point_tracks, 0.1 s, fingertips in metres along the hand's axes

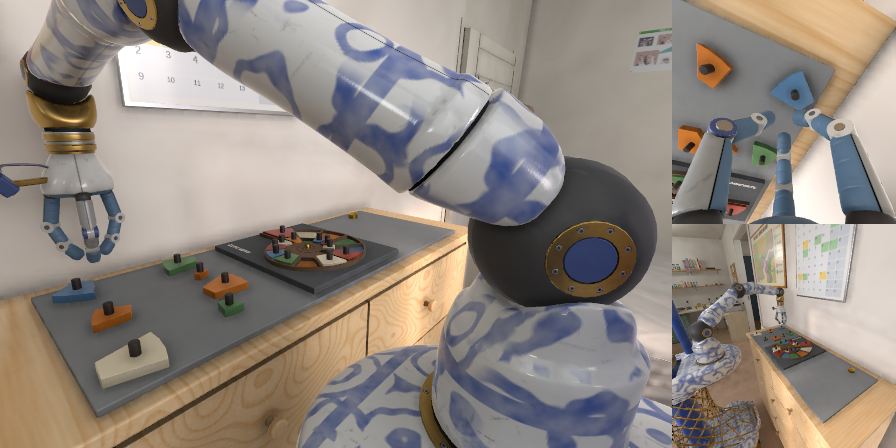R -382 40 530, -1 96 27, -64 -22 74, 23, tips 0 -20 146, 17 10 147, -17 10 147. Base. Camera 266, 2 -96 -27
0: (75.5, 171.5, 0.497)
1: (92.2, 252.5, 0.514)
2: (89.1, 244.9, 0.546)
3 thumb: (0.000, -0.020, 0.146)
4 index: (0.017, 0.010, 0.147)
5 middle: (-0.017, 0.010, 0.147)
base: (0.000, 0.000, 0.000)

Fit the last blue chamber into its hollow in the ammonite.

0: (56.6, 172.4, 0.486)
1: (72.9, 255.5, 0.501)
2: (71.3, 247.6, 0.534)
3 thumb: (0.000, -0.021, 0.146)
4 index: (0.016, 0.010, 0.146)
